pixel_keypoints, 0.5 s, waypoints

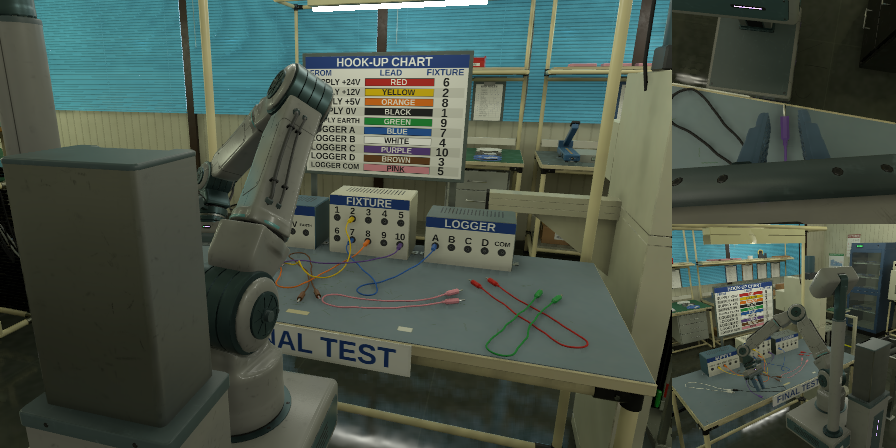R -284 115 1050, -4 97 -23, -100 -3 6, 28. Base. Camera 466, 0 -96 -28

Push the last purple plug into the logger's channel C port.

R380525519383604518362603521 B500500500
